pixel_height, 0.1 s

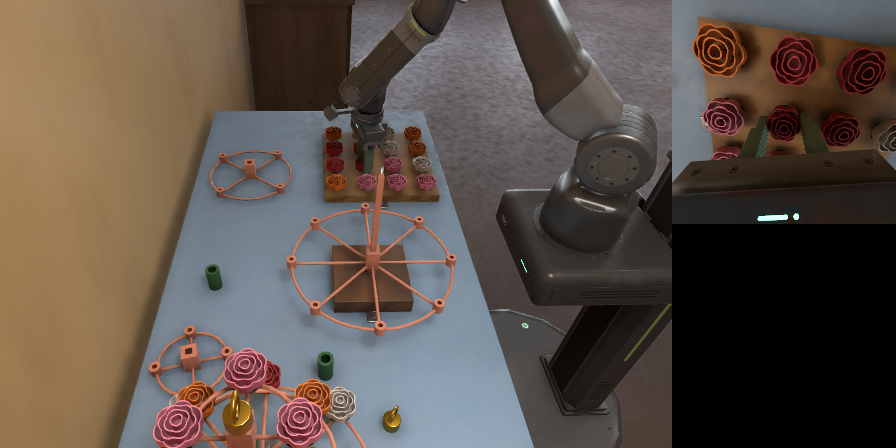R 84 684 961, 0 100 0, -25 0 97, 39. Base. Camera 727, 1 68 73, 100 -2 0

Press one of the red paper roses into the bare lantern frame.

R363161043500500500499 B500500500
